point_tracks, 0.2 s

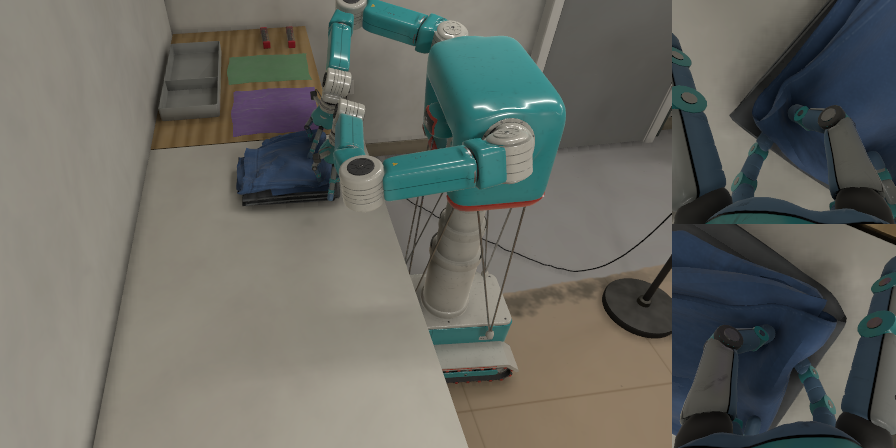R -54 -256 1550, -26 64 72, 93 37 1, 26, tips 0 -20 123, 93 0 111, 0 19 124, -92 0 112. L -29 -127 1417, -29 71 64, -95 -13 -28, 21, tips 0 15 123, 95 0 110, 0 -20 123, -97 0 108. Base. Camera 946, 0 -72 -69
0: (327.3, 108.5, 1.464)
1: (310.5, 137.1, 1.550)
2: (324.3, 142.7, 1.550)
3: (0.000, -0.020, 0.123)
4: (0.093, 0.000, 0.111)
5: (0.000, 0.019, 0.124)
6: (-0.092, 0.000, 0.112)
10: (337.1, 143.2, 1.340)
11: (317.6, 176.6, 1.412)
12: (331.5, 178.9, 1.423)
13: (0.000, 0.015, 0.123)
14: (0.095, 0.000, 0.110)
15: (0.000, -0.020, 0.123)
16: (-0.097, 0.000, 0.108)
base: (0.000, 0.000, 0.000)

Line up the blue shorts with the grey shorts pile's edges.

0: (328.5, 109.4, 1.465)
1: (311.2, 137.3, 1.550)
2: (321.5, 142.1, 1.552)
3: (0.000, -0.016, 0.124)
4: (0.096, 0.000, 0.109)
5: (0.000, 0.012, 0.123)
6: (-0.096, 0.000, 0.108)
10: (339.0, 144.4, 1.344)
11: (319.7, 177.3, 1.414)
12: (327.0, 179.0, 1.422)
13: (0.000, 0.009, 0.123)
14: (0.097, 0.000, 0.109)
15: (0.000, -0.014, 0.123)
